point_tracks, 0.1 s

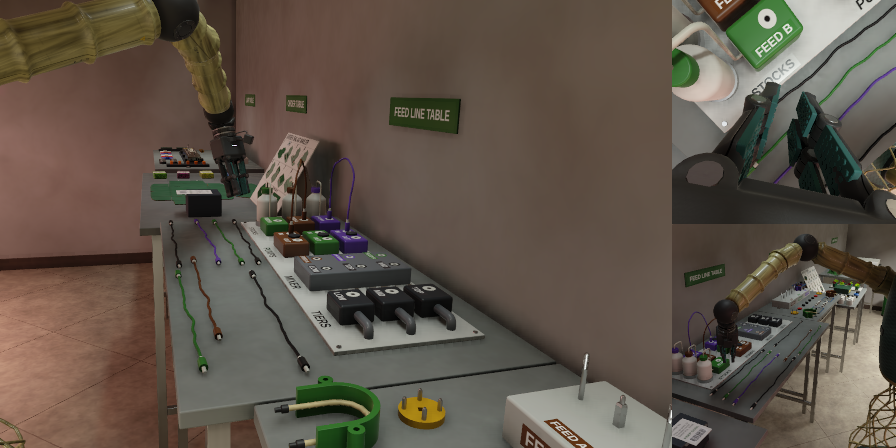R -276 -97 1544, 23 97 -1, -61 14 -78, 20. Camera 378, 4 -97 -22
0: (226.6, 146.5, 1.545)
1: (241.8, 187.5, 1.560)
2: (231.0, 188.8, 1.528)

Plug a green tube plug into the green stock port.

0: (225.5, 147.9, 1.555)
1: (237.6, 189.6, 1.572)
2: (225.5, 190.7, 1.543)
